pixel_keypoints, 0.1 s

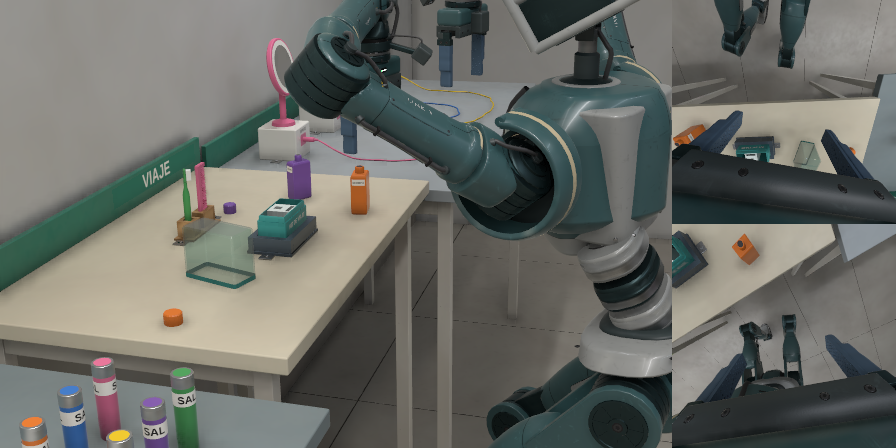R 228 -271 1789, 3 94 33, 56 -29 78, 110. L 55 -136 1548, 3 94 33, -56 29 -78, 110. Base. Camera 617, -3 -94 -33

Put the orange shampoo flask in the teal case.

R625175500 L532255500 B557500532
